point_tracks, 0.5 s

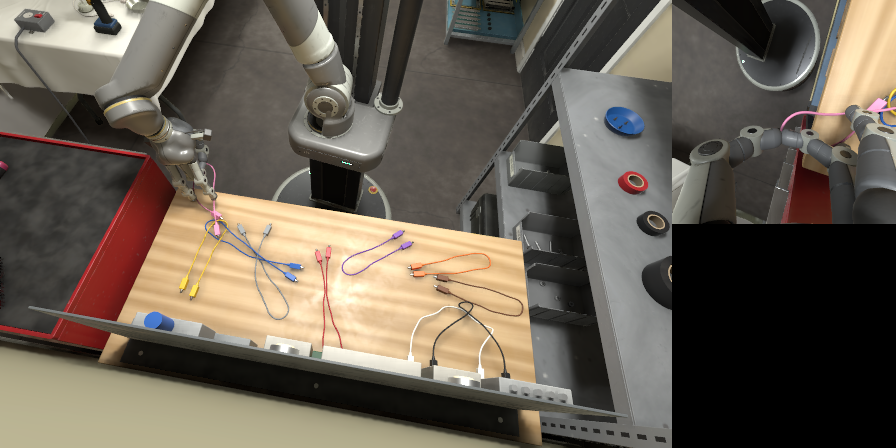R -364 -164 915, 17 25 95, 0 97 -26, 0, tips 0 -13 159, 30 90 178, 0 4 161, -30 90 178. Base. Camera 1666, 3 -46 -89
0: (175.8, 142.5, 0.801)
1: (203.4, 160.3, 0.918)
2: (202.7, 167.0, 0.913)
3: (0.000, -0.013, 0.159)
4: (0.030, 0.090, 0.178)
5: (0.000, 0.004, 0.161)
6: (-0.030, 0.090, 0.178)
base: (0.000, 0.000, 0.000)

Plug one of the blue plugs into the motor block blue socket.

0: (174.8, 142.2, 0.790)
1: (202.9, 160.7, 0.907)
2: (202.1, 167.5, 0.901)
3: (0.000, -0.002, 0.151)
4: (0.030, 0.094, 0.176)
5: (0.000, -0.014, 0.148)
6: (-0.030, 0.094, 0.176)
